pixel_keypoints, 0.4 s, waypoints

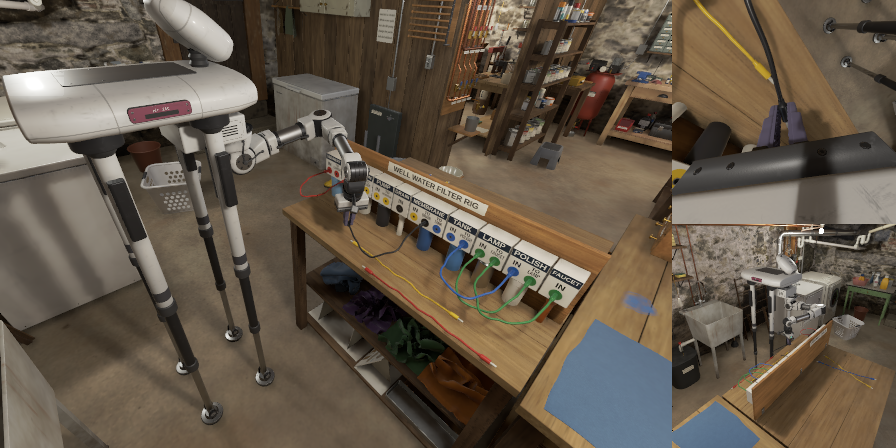R 46 -9 1158, -8 72 69, -96 12 -24, 11. Base. Camera 1625, 4 -81 -59

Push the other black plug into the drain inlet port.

R536446480536487475531485486 B500500501
